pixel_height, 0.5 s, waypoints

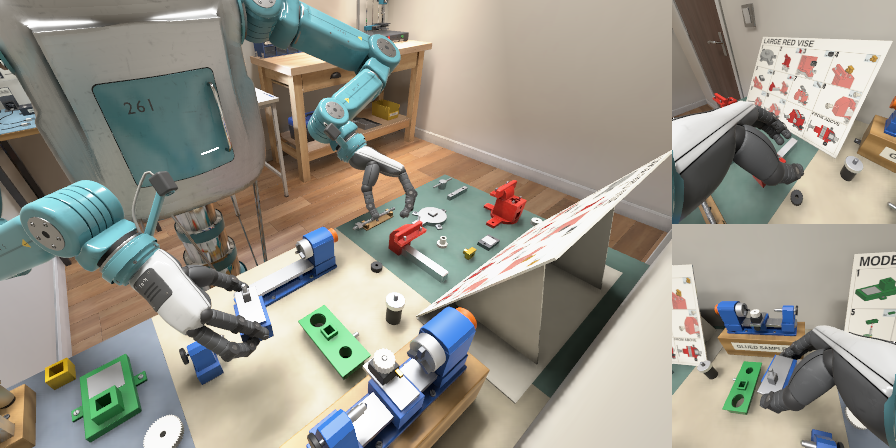R -131 346 269, 56 74 38, 43 14 -89, 63, tips 16 9 125, 21 88 129, 4 87 125. L 95 361 509, 7 77 -64, -99 -1 -11, 43, tips 15 -18 124, 24 -76 125, 6 -76 125. Base. Camera 503, -2 61 80, 100 3 0

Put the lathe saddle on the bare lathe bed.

R207279138500483500485t502535493i500487500m501482497 L389211142500500500499t500500500 B500501500
